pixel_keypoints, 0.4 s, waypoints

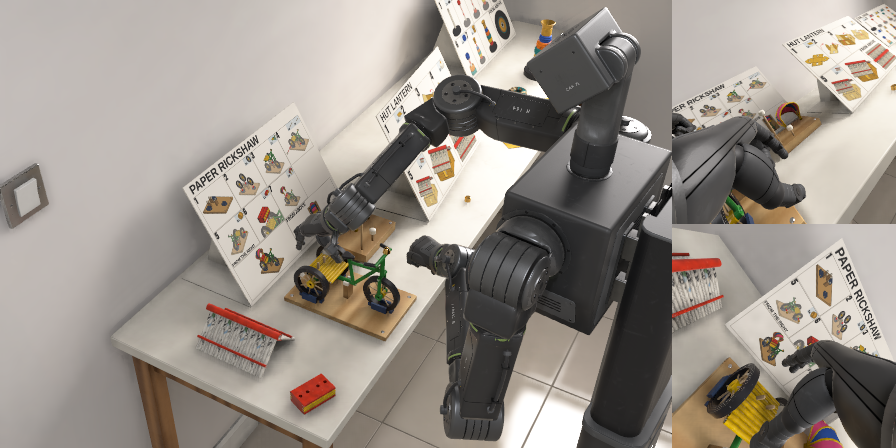R -36 57 1695, 12 64 76, -84 -33 42, 81, tips 13 -8 104, 20 86 105, 5 87 105, -8 34 55, -18 33 50. L 193 82 1723, 1 46 89, 61 70 -36, 21, tips 13 -16 105, 13 -63 106, 5 -36 62, -8 -34 55, -18 -33 50. Base. Camera 1984, 0 -80 -60

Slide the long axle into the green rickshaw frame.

R474483500501550501463528499t500500500i500500500m500500500r500500500l500500500 L603481518582532512576511511t500500500i500501500m500500500r500500500l500500500 B500500500
